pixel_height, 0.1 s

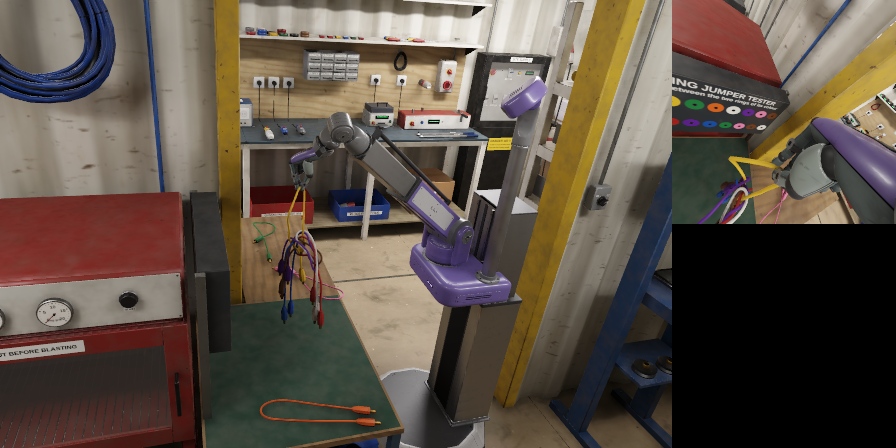R -65 588 1406, 0 100 0, -90 0 43, 0, tips 15 40 123, 24 52 120, 3 51 124, -8 29 64, -16 31 56. Base. Camera 1157, 3 45 89, 100 -8 0

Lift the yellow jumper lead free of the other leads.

R299184571500500500500t503521491i498492497m502489493r500500499l500500501 B500500500
